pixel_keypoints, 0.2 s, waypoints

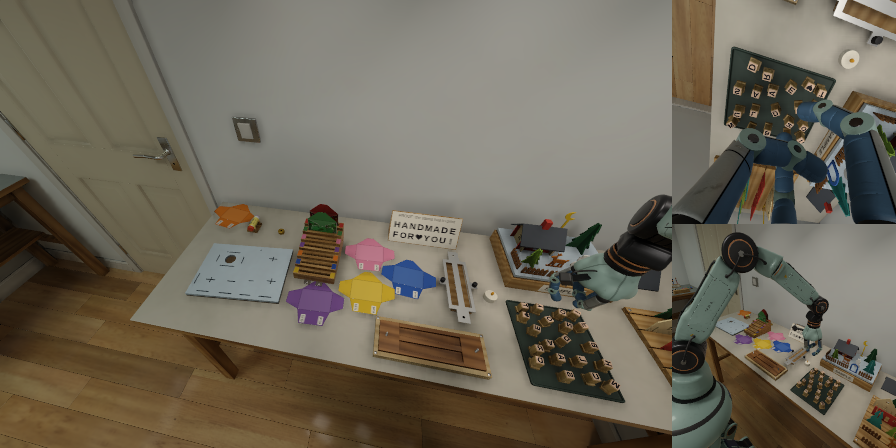R 523 179 574, -1 71 70, 40 -64 66, 33, tips 0 28 103, 20 12 147, -20 12 147. Base. Head 11 44. Camera 737, 0 -71 -70

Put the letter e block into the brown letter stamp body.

R759596575724647573723623559t500500499i500500500m500500500 B500500500
